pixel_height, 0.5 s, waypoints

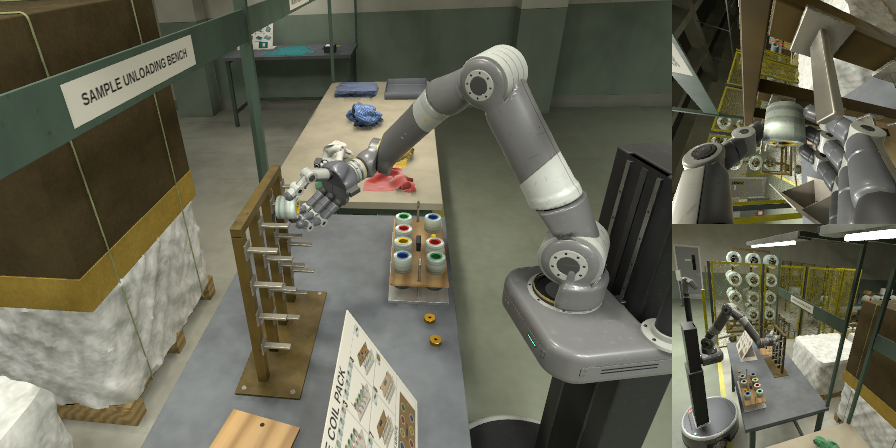R -125 523 1006, -80 18 -58, 4 97 26, 51, tips 0 -37 176, 30 34 178, 0 37 178, -30 34 178. Base. Camera 902, -3 50 87, 100 5 0

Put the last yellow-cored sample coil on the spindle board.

R298202386500500500483t500520494i500491497m500487497r500492498 B500500500
